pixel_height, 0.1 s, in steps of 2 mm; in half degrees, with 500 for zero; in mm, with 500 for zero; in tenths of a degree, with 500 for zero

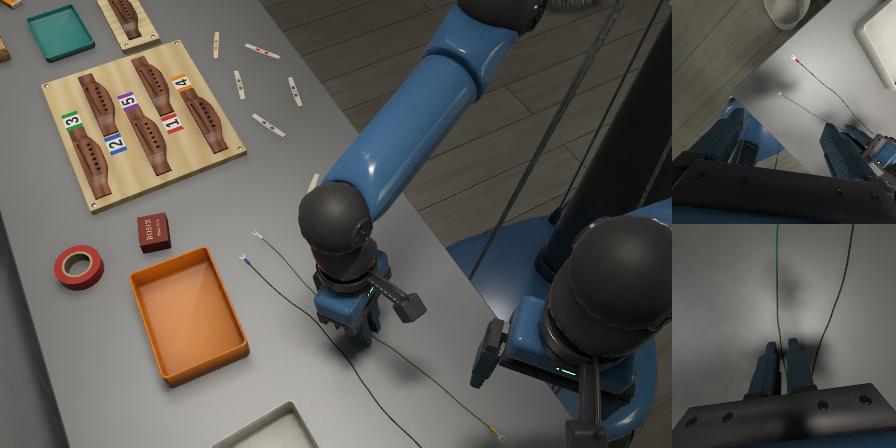R 41 743 340, 18 98 -10, -50 0 -86, 14. L 193 581 204, -2 100 -1, -93 -1 36, 94. Base. Camera 1557, 0 83 56, 100 -1 0

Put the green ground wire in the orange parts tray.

R364330404500500500497 L531390488500500500500 B500500500
